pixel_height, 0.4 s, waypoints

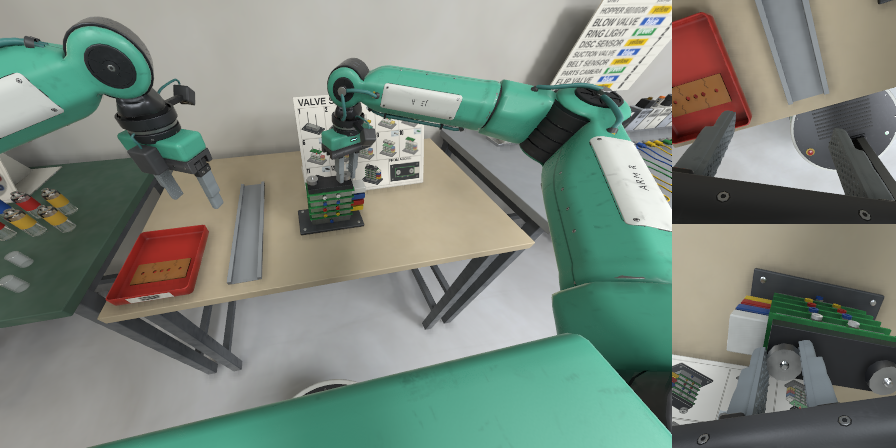R 26 341 489, 0 100 0, -84 0 -54, 26. L -261 271 322, 0 100 0, 96 0 -28, 80. Base. Camera 498, 0 73 68, 100 0 0

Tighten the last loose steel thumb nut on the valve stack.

R345174157500604500474 L194195227 B500500500
